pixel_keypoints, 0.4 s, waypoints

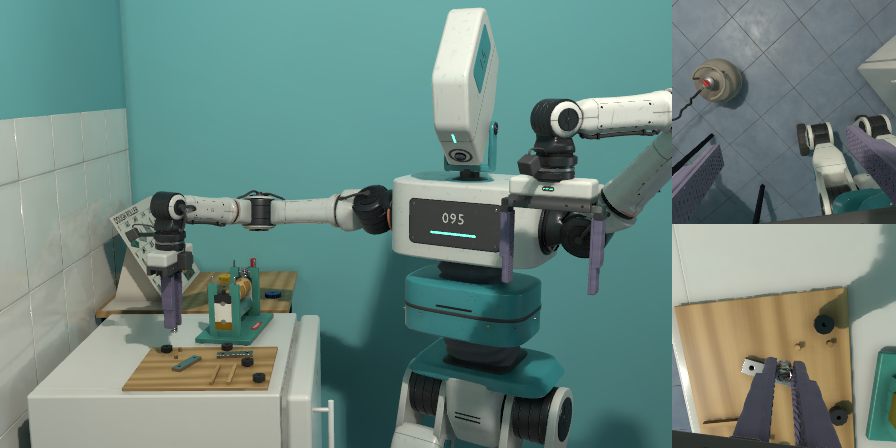R -362 216 1622, 0 98 18, 26 -17 95, 16. L 344 91 1180, 1 98 18, -83 -9 55, 128. Base. Camera 607, -1 -98 -18

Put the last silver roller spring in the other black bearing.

R368508551369585555372582545 L713473500 B500500500
